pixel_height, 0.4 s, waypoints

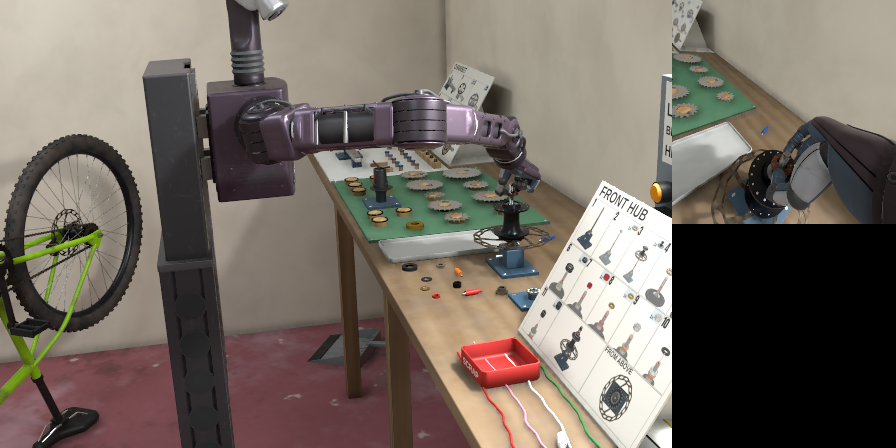R 332 510 1731, -19 93 32, 86 0 51, 12, tips 15 22 91, 14 56 92, 6 37 56, -8 35 50, -18 34 45. Base. Camera 673, -2 30 95, 100 6 0

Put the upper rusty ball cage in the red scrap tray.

R510179194500500500496t500502499i500496499m500500500r500500500l500500500 B500500500
